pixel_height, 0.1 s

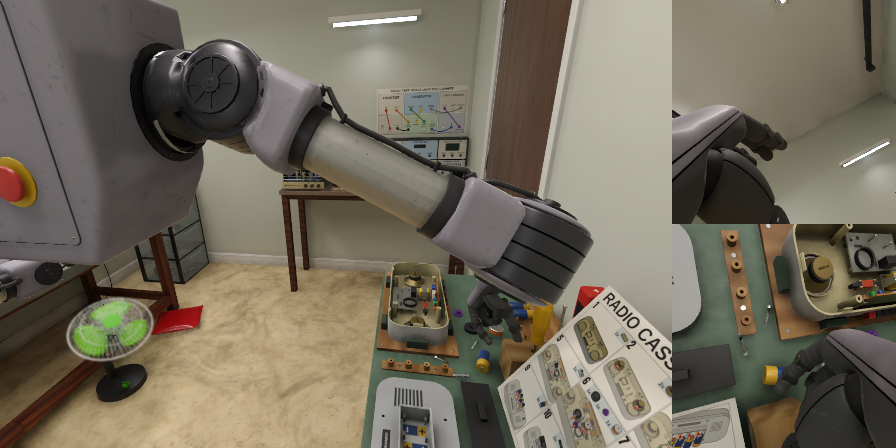R 325 477 570, 37 80 -48, -38 60 71, 35, tips 15 12 124, 23 80 126, 5 44 74, -11 40 66, -27 37 60. L -540 209 759, 33 17 93, 1 98 -18, 96, tips 15 12 123, 26 -105 124, 5 -106 125, -16 -106 122, -40 -102 103. Base. Camera 590, -1 35 94, 100 4 0

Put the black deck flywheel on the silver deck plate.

R501335113500500500501t500500500i500500500m500500500r500500500l500499500 L110201381500500500500i500500500m500500500 B487493509
